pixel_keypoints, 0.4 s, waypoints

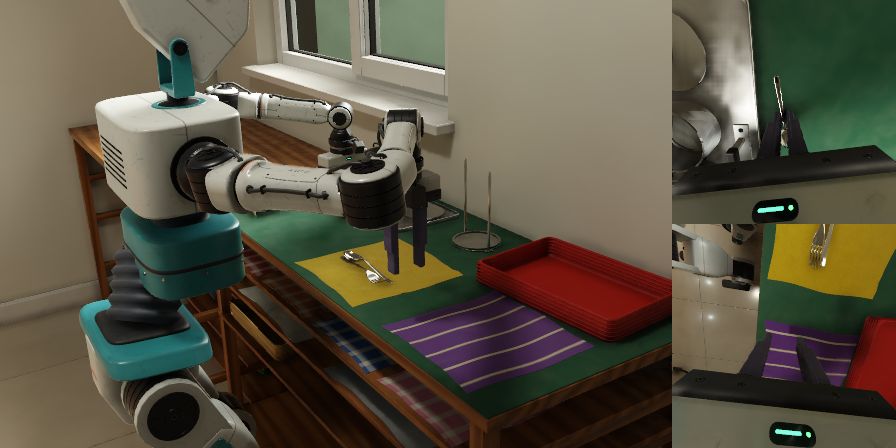R 131 73 1428, 5 93 35, 87 -22 44, 46. L 26 -31 2017, 5 93 35, -80 25 -55, 11. Base. Camera 702, -5 -93 -35

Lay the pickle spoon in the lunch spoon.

R567466500 L506416500505482501512479499 B500500500
